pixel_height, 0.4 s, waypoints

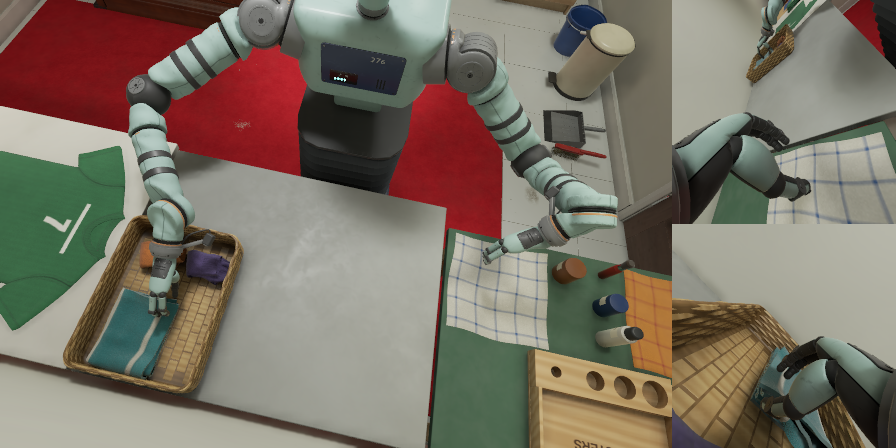R -318 832 183, -7 92 -38, -18 -39 -90, 36, tips 13 15 104, 18 64 105, 3 64 105. L 420 755 288, 0 100 -1, 95 0 32, 50, tips 12 -8 105, 18 -70 105, 4 -71 105. Base. Camera 883, 6 91 42, 100 -6 0

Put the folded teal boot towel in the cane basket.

R169300050505500500501t500500500i500500500m500501500 L499253128500500500501t500500500i500500500m500500500 B500500500
